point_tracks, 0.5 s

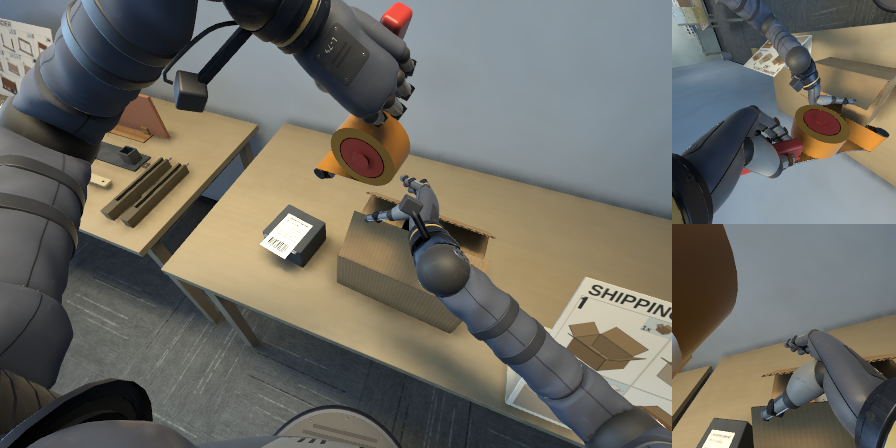R 107 -51 618, -55 -18 81, 67 -67 31, 96, tips 15 -13 123, 21 105 125, 4 107 126, -13 107 122, -28 105 102. L 40 -154 378, 28 -24 93, -75 -66 6, 16, tips 15 -30 124, 21 -61 126, 5 -60 126, -12 -58 122, -27 -57 109. Base. Head 12 53. Camera 694, 0 -61 -80
0: (437.0, 205.6, 0.520)
1: (369.6, 216.6, 0.600)
2: (405.4, 179.4, 0.636)
3: (0.015, -0.013, 0.123)
4: (0.021, 0.105, 0.125)
5: (0.004, 0.107, 0.126)
6: (-0.013, 0.107, 0.122)
7: (-0.028, 0.105, 0.102)
10: (343.1, 77.8, 0.266)
11: (356.5, 88.7, 0.379)
12: (378.5, 107.1, 0.377)
13: (0.015, -0.030, 0.124)
14: (0.021, -0.061, 0.126)
15: (0.005, -0.060, 0.126)
16: (-0.012, -0.058, 0.122)
17: (-0.027, -0.057, 0.109)
base: (0.000, 0.000, 0.000)
head: (0.203, 0.919)

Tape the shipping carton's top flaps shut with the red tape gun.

0: (426.1, 231.8, 0.579)
1: (365.8, 238.5, 0.658)
2: (398.6, 203.3, 0.694)
4: (0.021, 0.105, 0.124)
5: (0.004, 0.107, 0.125)
10: (475.6, 66.1, 0.259)
11: (465.0, 98.7, 0.372)
12: (481.0, 105.5, 0.366)
13: (0.018, -0.068, 0.107)
14: (0.019, -0.034, 0.113)
15: (0.005, -0.050, 0.121)
16: (-0.012, -0.054, 0.120)
17: (-0.026, -0.057, 0.109)
